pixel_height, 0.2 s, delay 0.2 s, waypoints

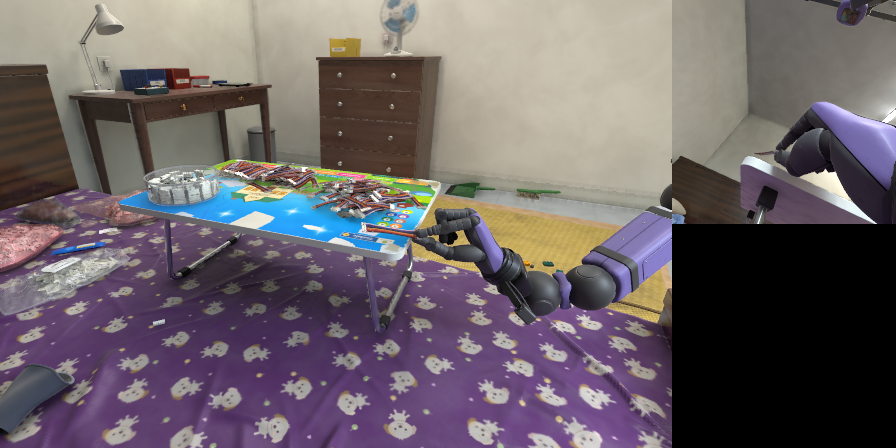R 134 259 551, -100 1 3, -1 -100 1, 0, tips 14 43 122, 17 52 120, 6 37 80, -8 28 65, -17 31 57. Base. Camera 494, 0 40 92, 100 1 0

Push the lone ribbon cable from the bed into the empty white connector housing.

R422228246500500500500t507527486i504480490m501499496r500501497l501500500 B500500500
